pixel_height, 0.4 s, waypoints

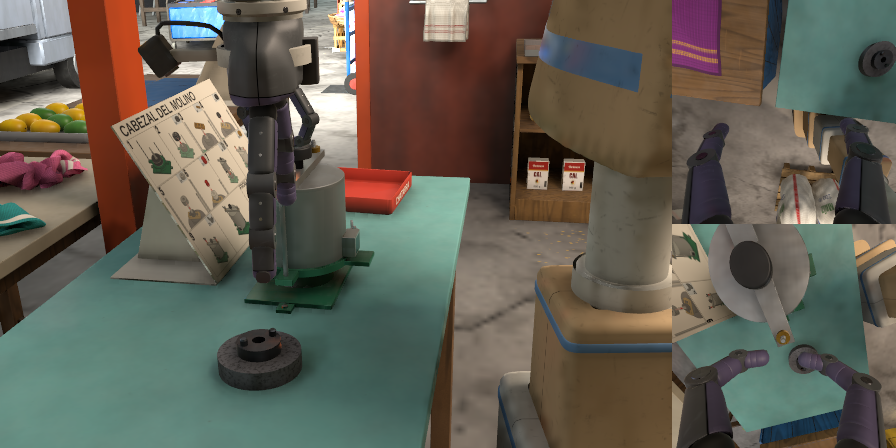R -89 271 1018, 1 100 1, 82 0 -58, 30, tips 0 -24 130, 0 23 130. L -51 193 518, 0 100 0, 4 0 100, 126, tips 0 75 146, 0 -74 147. Base. Camera 522, -1 36 93, 100 3 0

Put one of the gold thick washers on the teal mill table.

R280186194499500501500t500500500i500500500 L275219328
